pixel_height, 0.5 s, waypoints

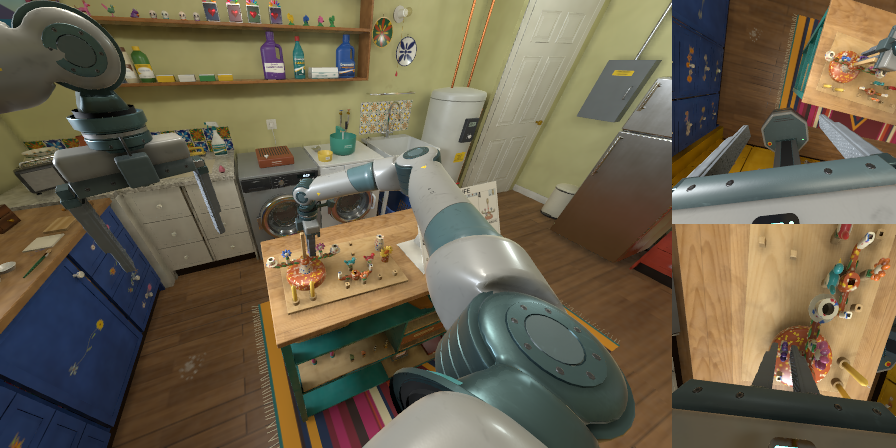R -93 594 633, 0 100 1, 30 0 -95, 23. L -271 252 292, 0 100 0, 73 0 68, 128. Camera 681, 0 59 81, 100 0 0

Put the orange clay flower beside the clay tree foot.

R310247104499499500500 L176241430500500500500
